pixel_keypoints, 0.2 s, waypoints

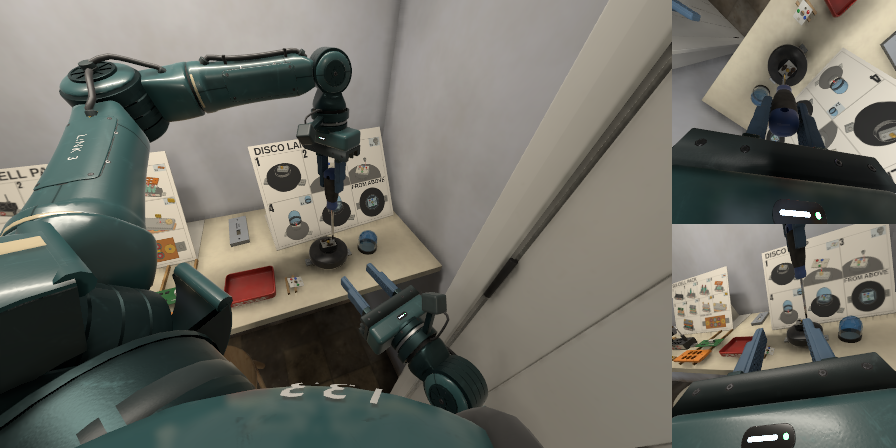R 45 102 430, -54 -54 65, 84 -34 41, 50. L -10 -90 499, 1 77 64, -77 -40 49, 32. Base. Head 33 40. Camera 495, 0 -77 -64

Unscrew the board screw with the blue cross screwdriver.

R568657500 L494355501494435489497441512 B499500500
